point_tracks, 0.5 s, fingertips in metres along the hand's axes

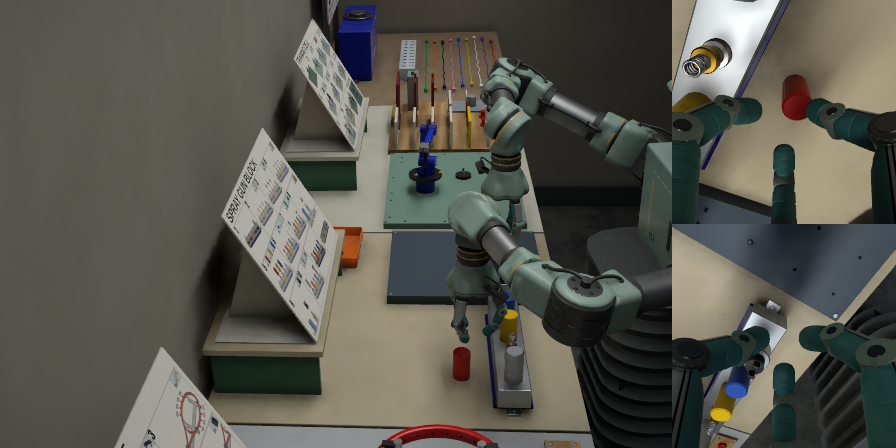R 347 17 1856, 5 89 46, 99 0 -10, 26, tips 0 -21 146, 19 11 146, -18 10 146. L 253 195 1668, 5 89 46, -58 40 -71, 38, tips 0 27 146, 24 -13 146, -23 -13 146. Base. Camera 1037, -5 -89 -46
0: (504.1, 178.7, 1.801)
1: (490.8, 231.4, 1.858)
2: (513.4, 231.3, 1.854)
3 thumb: (0.000, -0.021, 0.146)
4 index: (0.019, 0.011, 0.146)
5 middle: (-0.018, 0.010, 0.146)
10: (472.0, 272.1, 1.613)
11: (463.5, 335.3, 1.647)
12: (478.1, 320.2, 1.689)
13 thumb: (0.000, 0.027, 0.146)
14 index: (0.024, -0.013, 0.146)
15 middle: (-0.023, -0.013, 0.146)
base: (0.000, 0.000, 0.000)

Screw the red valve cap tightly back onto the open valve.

0: (504.5, 178.6, 1.801)
1: (491.0, 231.3, 1.858)
2: (513.8, 231.2, 1.853)
5 middle: (-0.018, 0.011, 0.146)
10: (462.3, 280.2, 1.626)
11: (453.4, 342.8, 1.659)
12: (468.3, 327.6, 1.701)
14 index: (0.023, -0.014, 0.146)
15 middle: (-0.024, -0.014, 0.146)
